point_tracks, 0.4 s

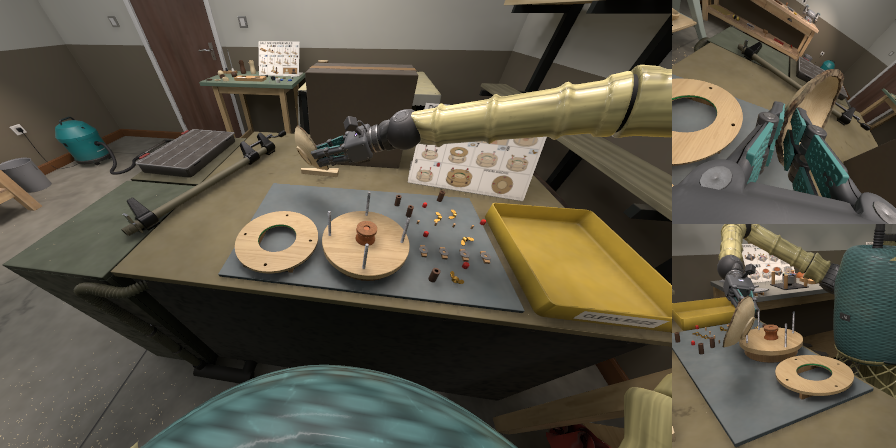R -40 -193 631, -87 11 48, 21 -80 56, 12. Camera 517, 0 -73 -69
0: (360.2, 142.6, 0.574)
1: (319.3, 158.1, 0.622)
2: (322.1, 151.0, 0.640)

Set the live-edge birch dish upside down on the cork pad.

0: (389.3, 140.9, 0.555)
1: (342.2, 153.7, 0.567)
2: (342.6, 152.8, 0.585)
